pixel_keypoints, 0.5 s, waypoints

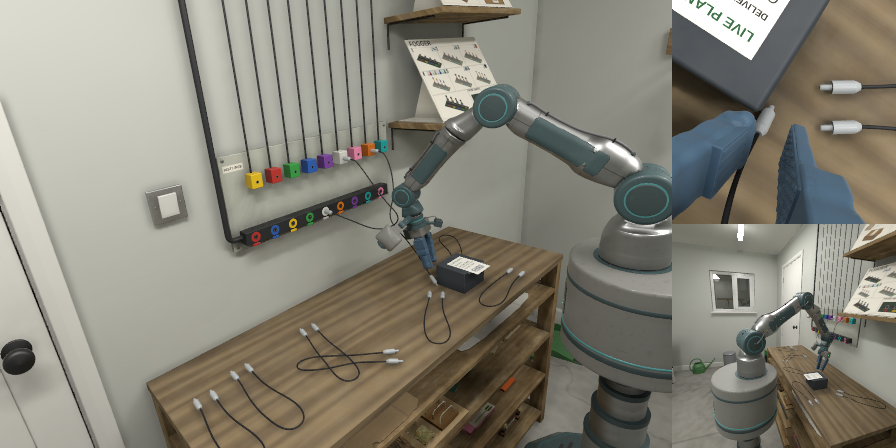R 307 134 1375, 33 93 18, -53 34 -78, 21. Base. Camera 716, -9 -93 -35

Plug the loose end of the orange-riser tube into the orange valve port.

R579512537591560520586565519 B500500500
